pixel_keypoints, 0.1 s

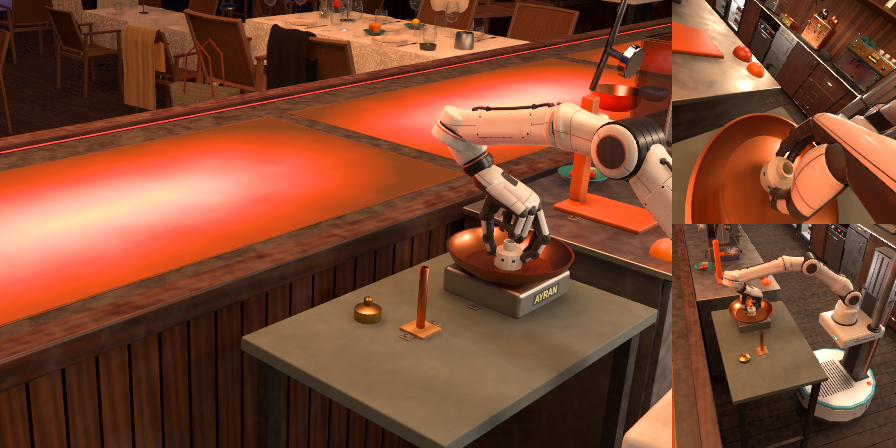R 374 55 2003, -3 93 37, 94 16 -31, 49, tips 18 30 176, 34 100 178, 9 102 177, -14 61 79, -31 60 72. Base. Camera 1673, 3 -93 -36

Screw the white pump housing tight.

R677459500660533500684541498t504515498i498495498m500494498r500500500l501500500 B500500500
